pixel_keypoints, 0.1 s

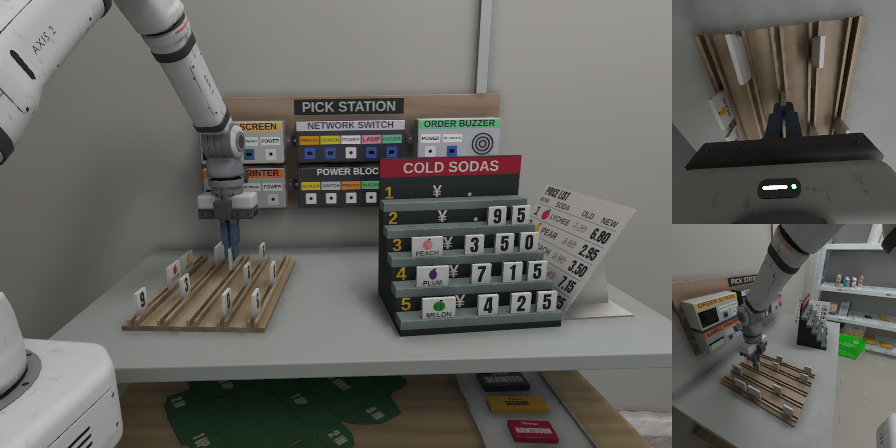R -216 56 930, 2 97 24, 100 0 -7, 4. Camera 337, -1 -97 -24

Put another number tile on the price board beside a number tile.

R391437462391526463400526462
